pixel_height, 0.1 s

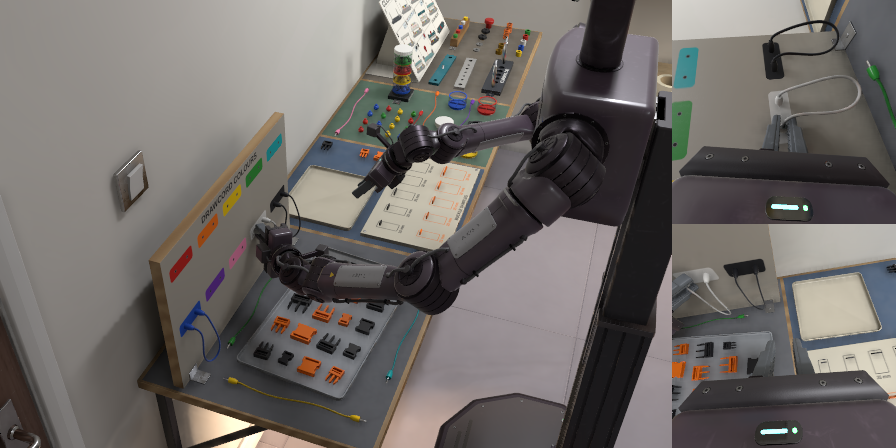R 56 1103 1511, -57 78 26, 42 1 91, 24. L -176 1142 1398, -46 14 88, -8 98 -20, 10. Base. Camera 1276, 0 63 78, 100 0 0

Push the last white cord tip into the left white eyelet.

R360188172 L260231134500500500490
